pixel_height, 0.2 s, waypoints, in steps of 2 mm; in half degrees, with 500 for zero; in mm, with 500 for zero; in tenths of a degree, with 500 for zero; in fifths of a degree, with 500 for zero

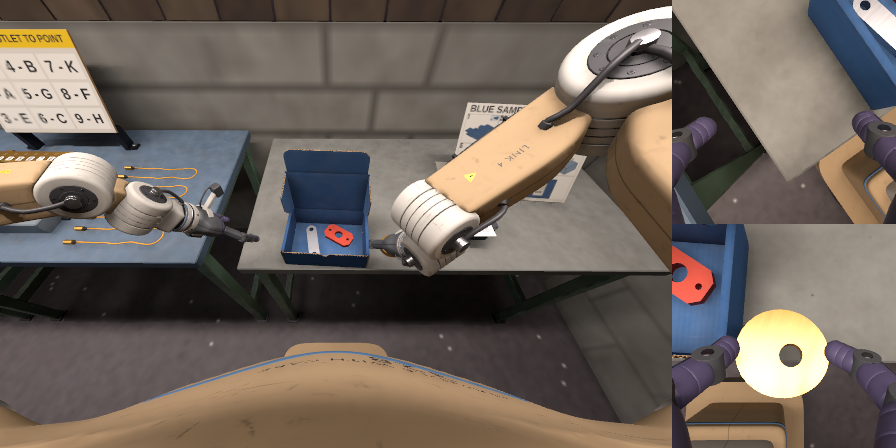R 144 483 282, 2 86 51, 100 -1 -3, 56, tips 0 -38 146, 0 35 146. L -255 488 333, 27 86 42, 84 0 -54, 94, tips 0 55 146, 0 -55 147. Base. Head 0 54. Camera 1414, 0 81 58, 100 0 0

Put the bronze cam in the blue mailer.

R368244464499494501485t500534489i500453480 L238228463500500500501t500500500i500500500 B500500500
